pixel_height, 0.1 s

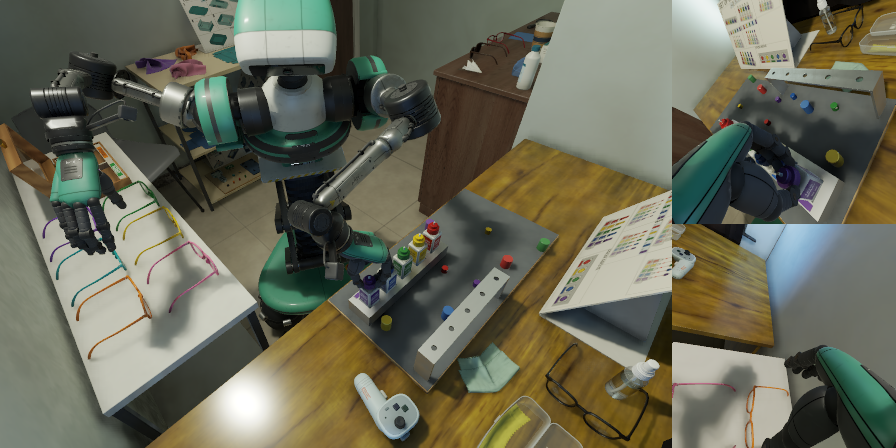R -443 430 457, 0 100 0, 22 0 -98, 96, tips 15 -12 123, 21 106 124, 4 106 125, -13 107 122, -28 104 102. L 38 586 419, -1 100 0, -97 -1 -22, 20, tips 16 -29 124, 24 -63 126, 6 -64 125, -10 -40 65, -21 -39 59. Base. Camera 706, -4 70 71, 100 5 0

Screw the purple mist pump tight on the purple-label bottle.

R113223277500500500500 L368279120500560500484t503470488i498514494m499513495r500500497l501500497 B500500500
